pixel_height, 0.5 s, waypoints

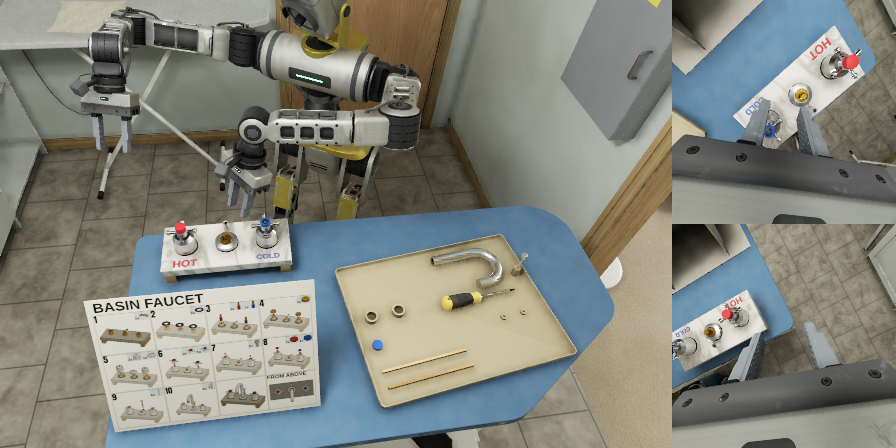R -472 743 840, -5 88 -48, -99 0 12, 50. L -181 811 726, -23 95 -19, -71 -3 71, 35. Base. Camera 1040, 4 76 64, 100 -5 0

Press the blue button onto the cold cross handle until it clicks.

R113144297500500500500 L316237194512485489500 B500500500
